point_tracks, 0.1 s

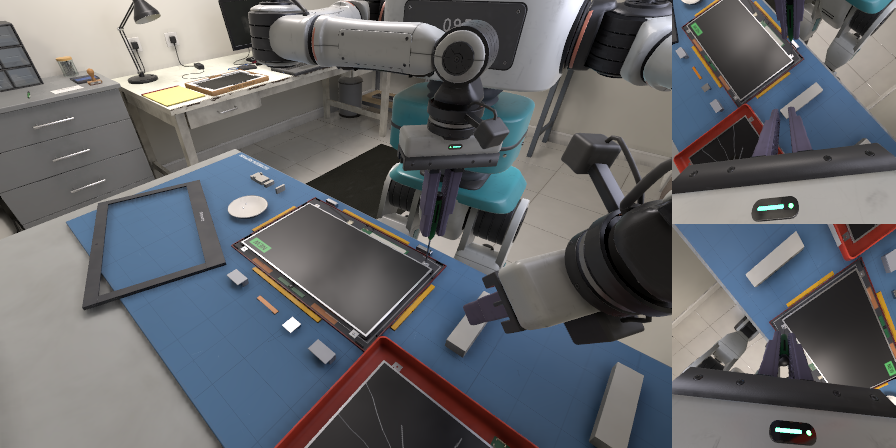R 158 4 552, 3 79 61, -100 5 -3, 13. L 175 101 394, -12 40 91, 96 -19 21, 16. Base. Camera 443, -2 -79 -61
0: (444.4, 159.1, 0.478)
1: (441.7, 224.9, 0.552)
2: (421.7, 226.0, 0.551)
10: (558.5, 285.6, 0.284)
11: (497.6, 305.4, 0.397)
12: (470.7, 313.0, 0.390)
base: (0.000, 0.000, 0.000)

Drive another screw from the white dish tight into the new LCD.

0: (443.2, 160.9, 0.480)
1: (436.9, 228.4, 0.550)
2: (424.7, 225.4, 0.557)
10: (558.5, 286.3, 0.284)
11: (497.6, 305.9, 0.397)
12: (470.6, 313.5, 0.390)
